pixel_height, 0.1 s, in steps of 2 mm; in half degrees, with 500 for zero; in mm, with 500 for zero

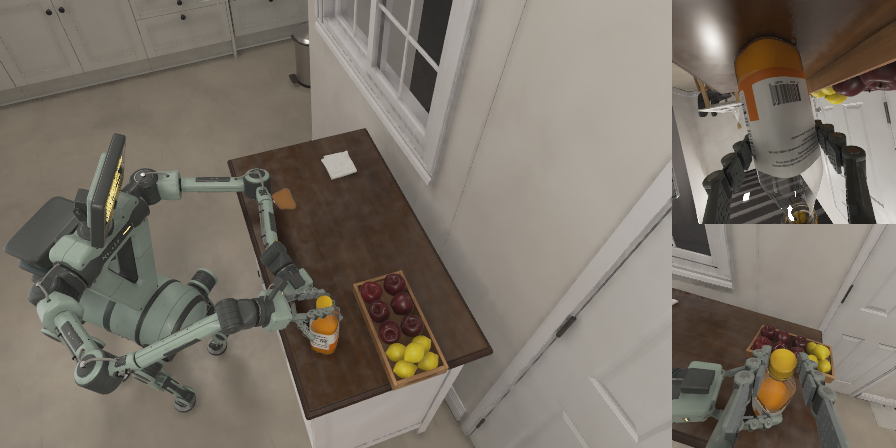R -22 1077 571, 79 47 39, 44 0 -90, 39. L -14 1213 575, 60 24 -77, 79 0 62, 79. Camera 2226, 1 80 60, 100 -1 0

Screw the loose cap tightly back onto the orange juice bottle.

R320301574500526500489 L323325506501500500479
